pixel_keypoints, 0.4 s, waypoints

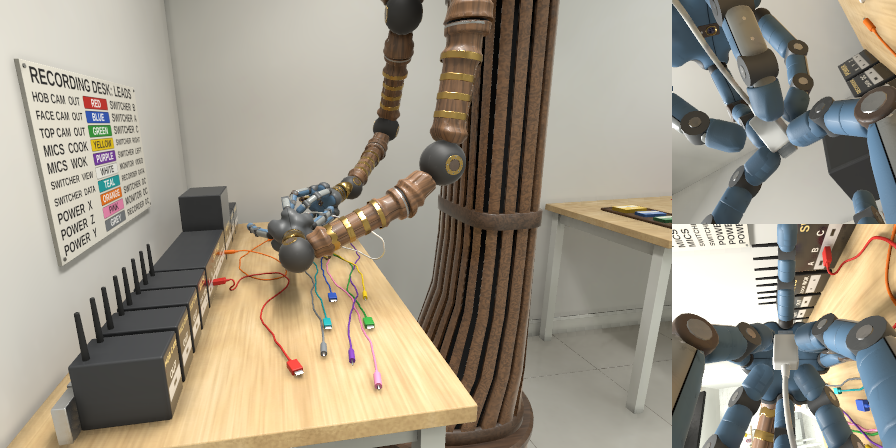R -114 -25 1186, -59 36 -73, 67 72 -19, 34, tips 0 -27 179, 26 0 179, 0 26 179, -27 0 179. L -136 -16 1175, -16 -31 94, 17 93 33, 16, tips 0 17 162, 123 0 174, 0 -18 162, -116 0 177. Base. Camera 436, -3 -97 -25

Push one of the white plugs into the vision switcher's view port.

R485467499456479498464492501t500508500i494500500m500491500r509500500 L456510500453496498453485502t500495496i500500500m500510493r500500500 B500500500
